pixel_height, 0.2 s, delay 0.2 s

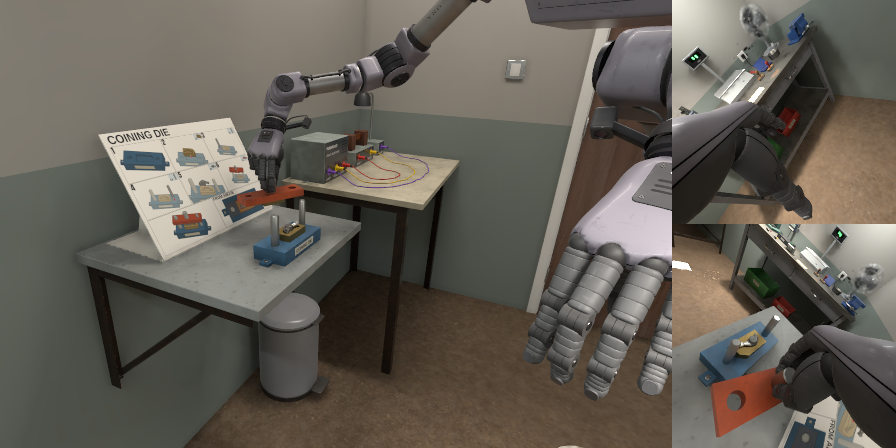R -152 285 993, 0 100 1, -19 1 -98, 15, tips 14 33 123, 22 62 125, 5 64 125, -12 43 56, -28 40 50. L 206 184 264, 0 100 0, 81 0 59, 96, tips 15 12 123, 26 -105 124, 5 -106 125, -16 -106 122, -40 -102 103. Base. Camera 417, 1 36 93, 100 -4 0

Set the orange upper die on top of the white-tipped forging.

R273171171499534500485t509550466i498471486m500471483r500500500l500500500 L586328233500500500500 B500500500
